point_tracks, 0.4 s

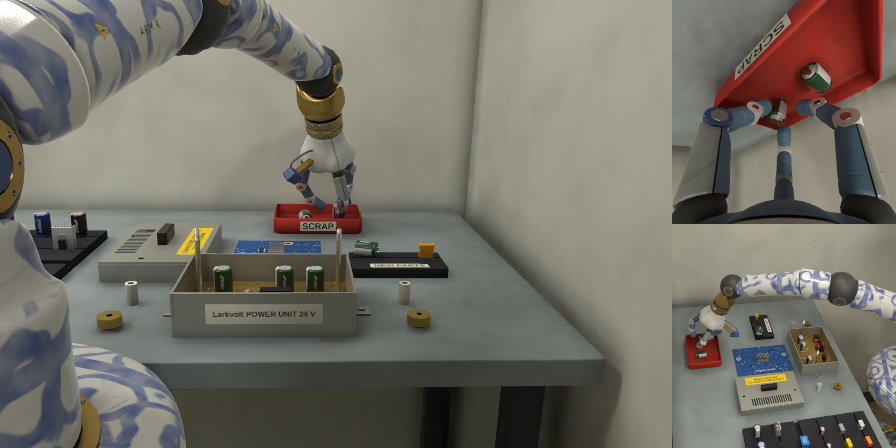R -3 -37 1019, 10 76 65, -39 -57 72, 34, tips 0 -25 147, 21 12 146, -22 13 147. Base. Camera 274, 2 -96 -26
0: (325.8, 144.4, 0.942)
1: (339.1, 210.3, 1.000)
2: (327.3, 193.8, 1.039)
3: (0.000, -0.025, 0.147)
4: (0.021, 0.012, 0.146)
5: (-0.022, 0.013, 0.147)
base: (0.000, 0.000, 0.000)

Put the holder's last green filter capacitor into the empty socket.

0: (325.6, 134.7, 0.937)
1: (339.0, 201.4, 0.995)
2: (327.1, 185.2, 1.034)
4: (0.021, 0.013, 0.146)
